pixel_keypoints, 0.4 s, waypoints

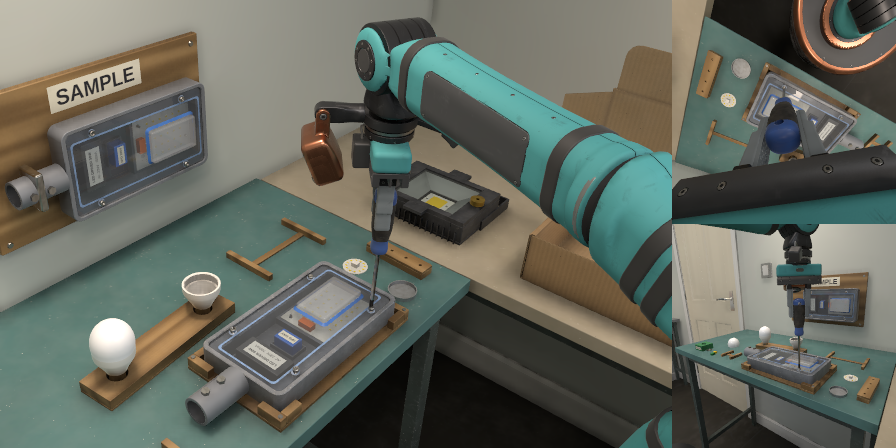R 61 -15 996, -5 83 55, 4 56 -83, 31. Camera 751, 5 -83 -55

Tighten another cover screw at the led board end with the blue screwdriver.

R552368503531478491556493515
